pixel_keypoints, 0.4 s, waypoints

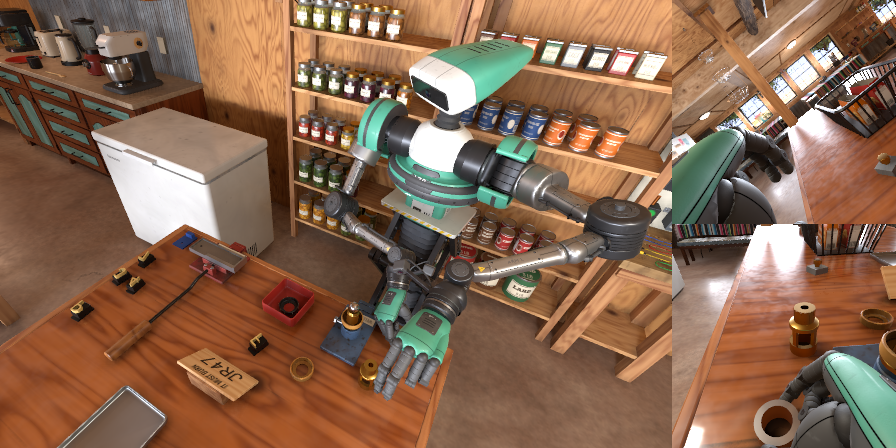R 176 307 865, 35 93 14, -76 37 -53, 25, tips 15 18 124, 15 71 125, 7 44 71, -10 40 63, -21 39 57. L 92 266 561, -39 91 13, 46 7 89, 46, tips 15 -16 124, 24 -77 125, 6 -77 125, -10 -40 66, -22 -39 59. Base. Camera 794, 6 -78 -62

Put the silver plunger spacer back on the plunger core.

R551600481570658477562667486t502522495i502479495m500500495r500500496l500501497 L583641500559725496548743504t500500500i500500500r500500500 B500500500
